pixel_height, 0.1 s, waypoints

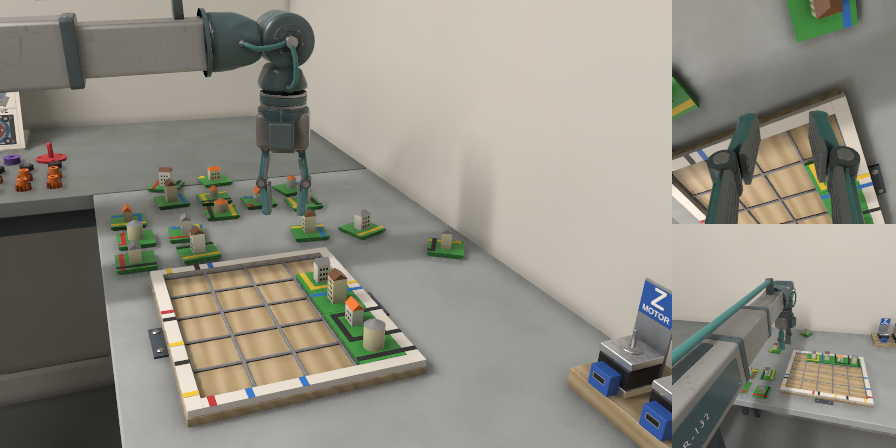R -67 319 857, 0 100 0, 100 0 0, 36. Base. Camera 404, 1 38 93, 100 -2 0

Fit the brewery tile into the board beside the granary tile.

R261186085500519500500 B500500500
